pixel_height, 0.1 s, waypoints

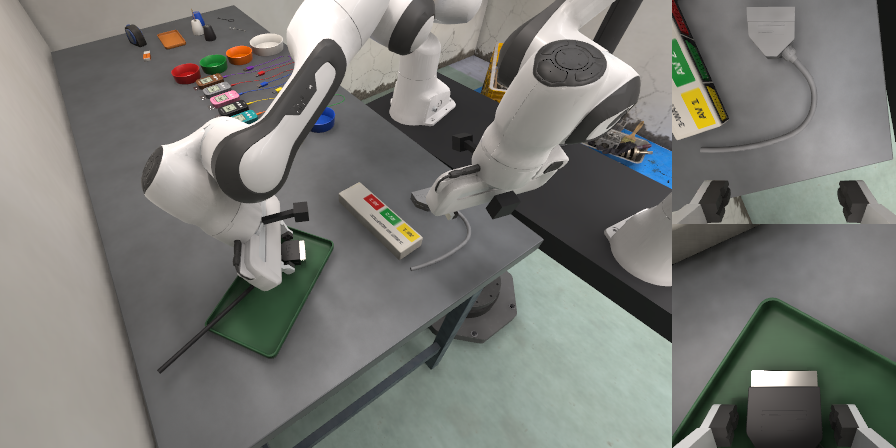R -115 553 390, 56 83 7, 12 0 -99, 64. L 227 463 412, -5 99 16, 95 0 30, 76. Camera 577, -3 77 63, 100 4 0

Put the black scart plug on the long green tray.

R285244044500501500500 L474205114
